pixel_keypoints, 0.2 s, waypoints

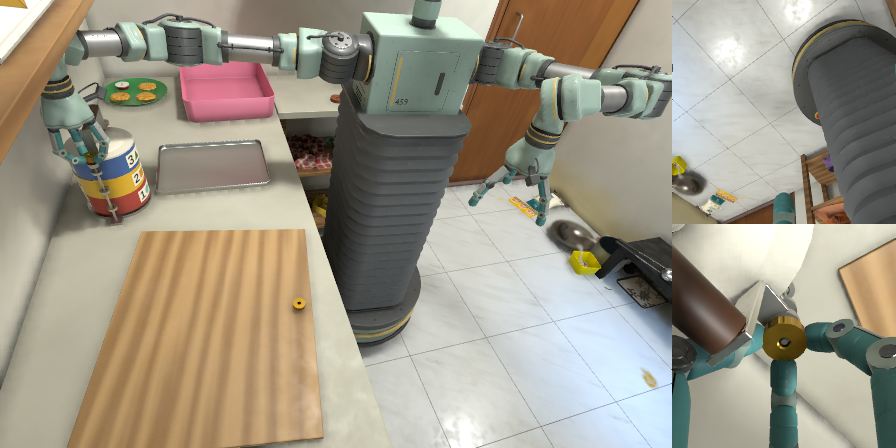R -557 -149 828, -10 71 69, 61 59 -53, 20, tips 0 -22 145, 18 11 146, -9 5 142. L 384 -55 834, -10 72 69, -98 5 -20, 142, tips 0 82 147, 71 -41 147, -71 -41 147. Base. Camera 732, 10 -72 -69

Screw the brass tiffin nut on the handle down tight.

R230324499249395493253403505t500503499i496497498m501500499 L694395500 B500500500
